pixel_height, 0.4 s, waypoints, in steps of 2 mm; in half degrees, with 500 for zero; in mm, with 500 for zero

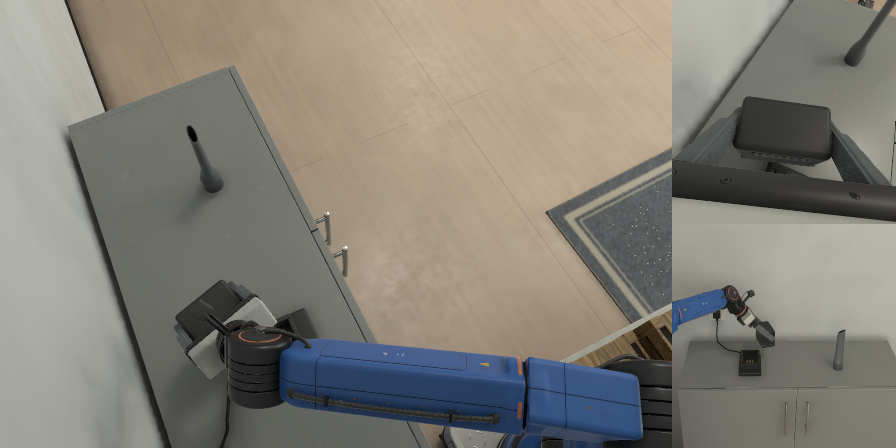R -243 957 300, -46 72 51, 74 0 67, 104. Camera 1891, -2 90 44, 100 2 0

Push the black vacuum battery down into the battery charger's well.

R244332463500533500490
